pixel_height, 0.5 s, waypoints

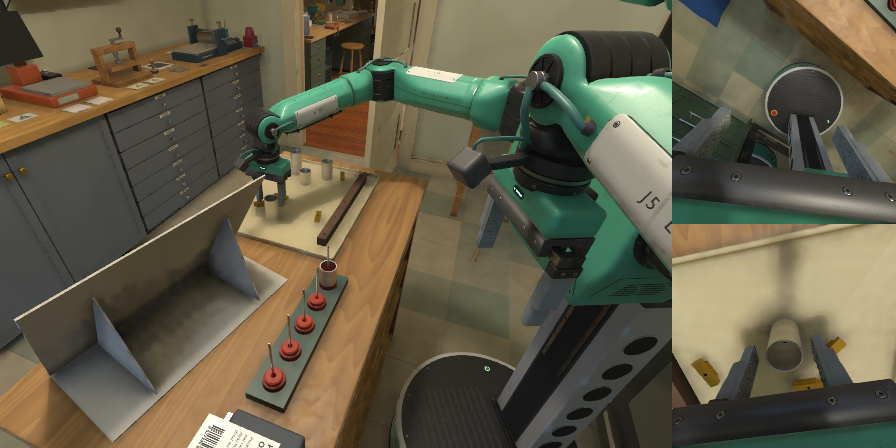R -161 548 834, 0 100 -1, -93 1 36, 57. L 203 284 295, 0 100 0, -7 0 100, 110. Base. Camera 614, 2 60 80, 100 -3 0

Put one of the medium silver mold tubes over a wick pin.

R270200059500500499460 L507271330500500500500 B500500500
